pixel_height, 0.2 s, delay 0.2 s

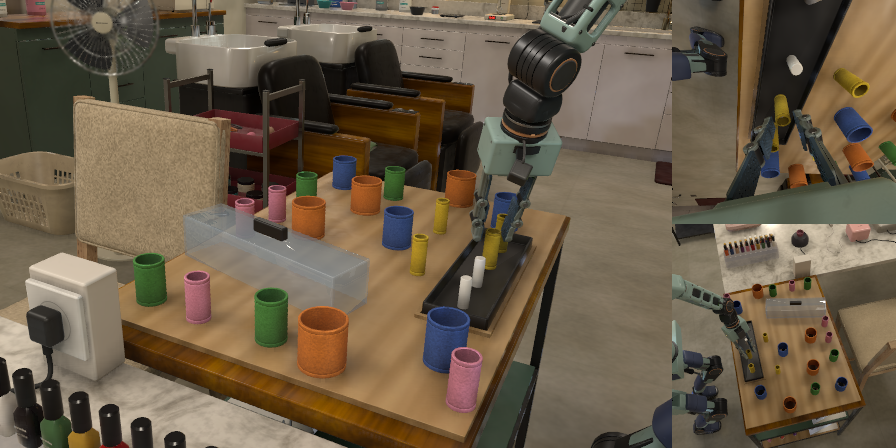R 260 361 911, -2 93 35, -100 0 -5, 35. Base. Camera 443, 2 37 93, 100 -4 0

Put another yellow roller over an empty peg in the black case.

R486199115502500500500
